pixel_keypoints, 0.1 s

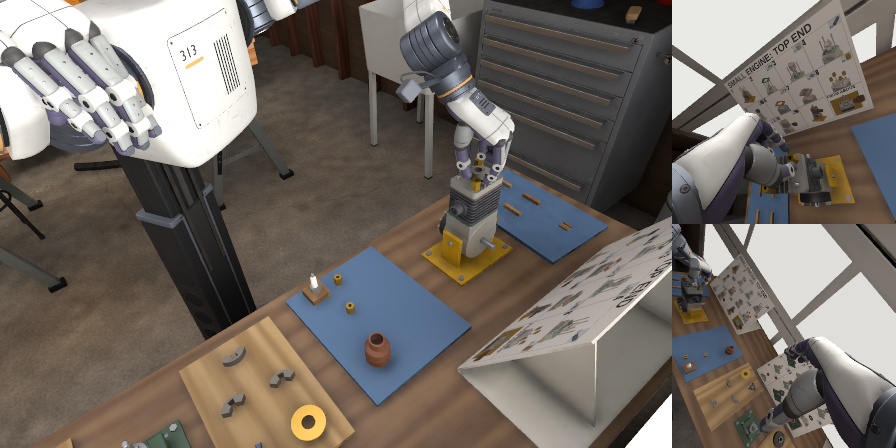R -221 -96 402, 11 74 66, 91 20 -37, 96, tips 15 -12 123, 21 106 124, 4 106 125, -13 107 122, -28 104 102. L 237 -83 723, 10 74 67, -80 -34 49, 10, tips 16 -30 125, 15 -64 125, 6 -45 67, -10 -40 60, -22 -40 54. Base. Camera 668, -10 -74 -67

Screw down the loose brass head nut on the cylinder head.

R188136499 L649327499631425492647425506t500500500i500500500m500502505r500500504l501503503 B500500500
